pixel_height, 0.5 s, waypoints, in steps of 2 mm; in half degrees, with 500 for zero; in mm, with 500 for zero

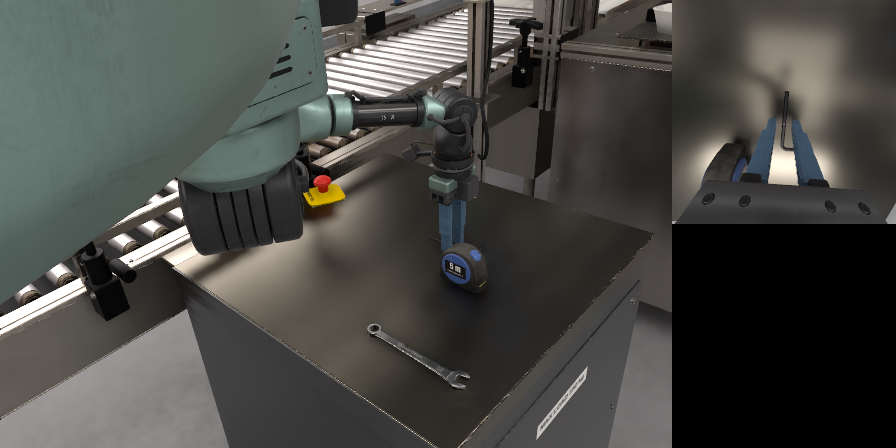R 148 568 854, 0 100 0, 72 0 69, 22. Camera 1420, -5 51 86, 99 10 0

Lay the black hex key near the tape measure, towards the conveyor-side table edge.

R452237430499500500478
